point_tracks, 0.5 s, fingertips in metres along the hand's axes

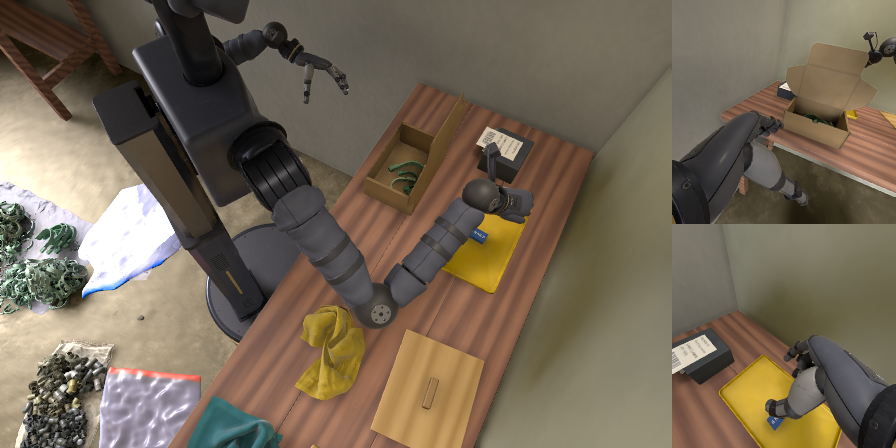R 418 -59 1073, 9 0 100, 99 13 -9, 45, tips 15 6 124, 15 88 125, 7 43 74, -10 41 66, -21 39 59. L -31 -380 1286, 23 94 25, -97 21 8, 96, tips 15 12 123, 21 -106 124, 4 -106 125, -13 -107 122, -28 -105 102. Base. Camera 1915, -3 -46 -89
0: (521.1, 196.2, 0.954)
1: (491.3, 197.4, 1.076)
2: (518.4, 200.7, 1.070)
3 thumb: (0.015, 0.006, 0.124)
4 index: (0.015, 0.088, 0.125)
5 middle: (0.007, 0.043, 0.074)
6 ring: (-0.010, 0.041, 0.066)
7 little: (-0.021, 0.039, 0.059)
10: (314.9, 51.9, 1.256)
11: (305.5, 98.8, 1.291)
12: (343.8, 89.5, 1.282)
13 thumb: (0.015, 0.012, 0.123)
14 index: (0.021, -0.106, 0.124)
15 middle: (0.004, -0.106, 0.125)
16 ring: (-0.013, -0.107, 0.122)
17 little: (-0.028, -0.105, 0.102)
base: (0.000, 0.000, 0.000)

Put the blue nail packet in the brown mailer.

0: (484.5, 229.8, 1.009)
1: (472.3, 219.1, 1.130)
2: (496.6, 229.5, 1.114)
10: (314.8, 51.8, 1.256)
11: (305.5, 98.8, 1.291)
12: (343.8, 89.5, 1.282)
